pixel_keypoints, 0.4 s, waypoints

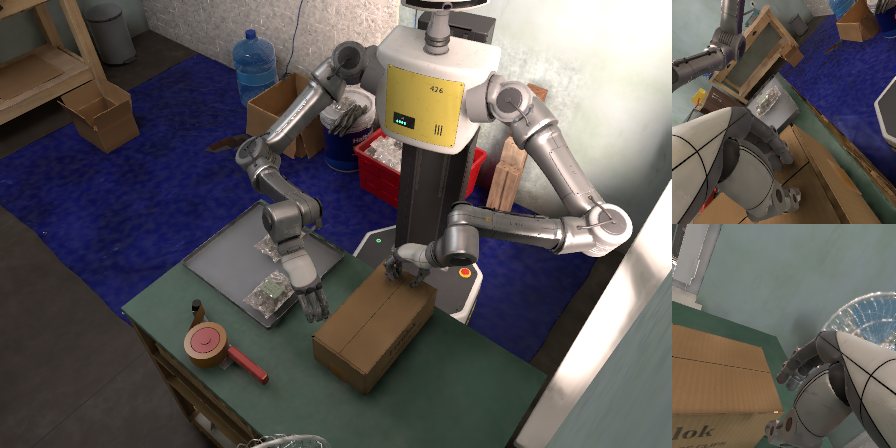R -44 200 1281, 20 83 52, 29 46 -84, 46, tips 14 20 134, 24 82 135, 7 82 135, -12 82 132. L 182 141 1377, -13 74 66, 75 50 -42, 30, tips 15 -29 134, 25 -75 136, 7 -77 135, -11 -77 131. Base. Camera 2003, -3 -68 -73

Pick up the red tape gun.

R449579487458621490457647496t500500500i500500500m500500500r500500500 L579533503578592501559573505t498511501i501495500m500500500 B500500500
